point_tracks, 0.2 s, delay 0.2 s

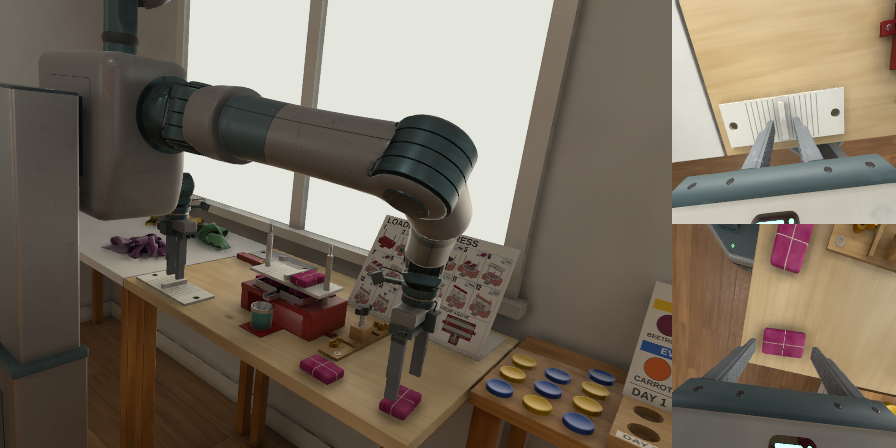R 134 308 912, -12 97 23, 55 -12 83, 102. L -469 142 1353, -11 97 23, 78 23 -59, 34. Base. Camera 542, 11 -97 -22
0: (413.0, 323.5, 0.885)
1: (389.2, 392.9, 0.861)
2: (415.7, 367.7, 0.962)
10: (175.7, 232.0, 1.326)
11: (179.6, 274.4, 1.337)
12: (168.9, 269.0, 1.369)
base: (0.000, 0.000, 0.000)

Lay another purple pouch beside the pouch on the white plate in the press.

0: (412.2, 328.6, 0.886)
1: (388.6, 398.0, 0.862)
2: (415.2, 372.5, 0.963)
10: (175.8, 232.0, 1.326)
11: (179.7, 274.4, 1.337)
12: (169.0, 269.0, 1.369)
